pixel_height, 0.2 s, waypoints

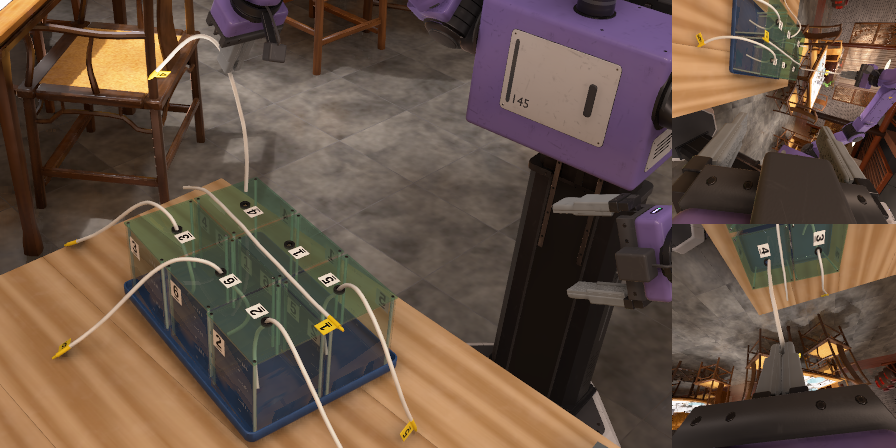R -125 567 1181, -30 87 40, -80 0 -60, 5. L 309 612 818, -65 44 62, -27 -89 36, 94. Camera 966, 3 59 81, 100 -5 0

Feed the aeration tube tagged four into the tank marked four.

R226065380503500502501 L574248354
